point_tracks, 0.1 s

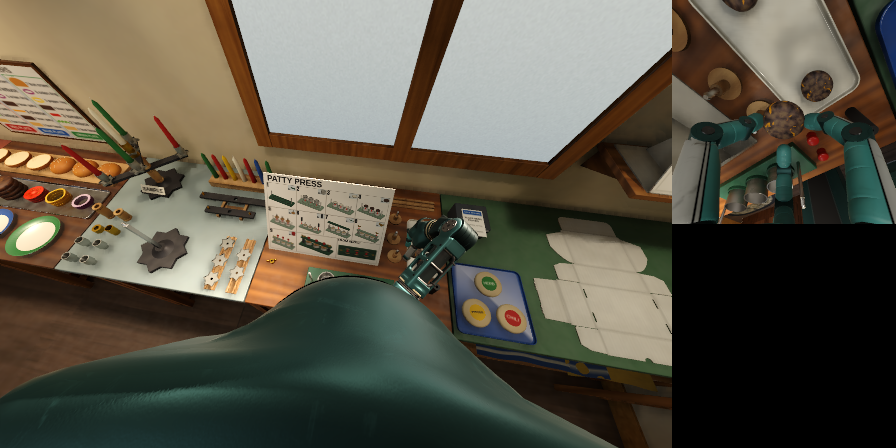R 262 99 767, -8 57 82, 19 81 -55, 45, tips 0 -35 152, 30 17 152, -20 11 149. Base. Camera 797, 0 -51 -86
0: (425.9, 233.4, 0.669)
1: (408.0, 243.8, 0.785)
2: (415.1, 260.6, 0.749)
3: (0.000, -0.035, 0.152)
4: (0.030, 0.017, 0.152)
5: (-0.020, 0.011, 0.149)
base: (0.000, 0.000, 0.000)

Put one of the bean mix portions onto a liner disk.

0: (417.6, 238.7, 0.636)
1: (400.7, 251.0, 0.747)
2: (405.7, 264.6, 0.719)
3: (0.000, -0.026, 0.150)
4: (0.018, 0.011, 0.149)
